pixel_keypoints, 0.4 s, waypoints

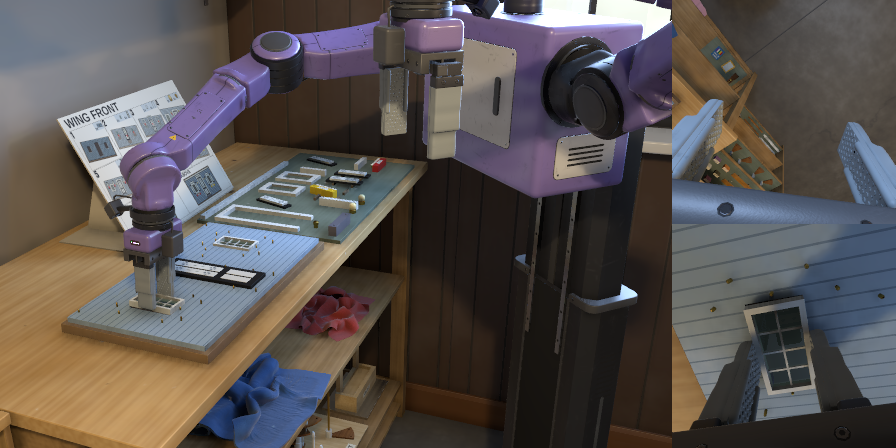R -295 116 1208, -4 94 33, 37 -29 88, 42. L 86 -96 790, 1 93 37, 39 34 -86, 94. Base. Camera 600, -1 -93 -37

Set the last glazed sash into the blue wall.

R313508496311620505329600496 L583193500 B500500500
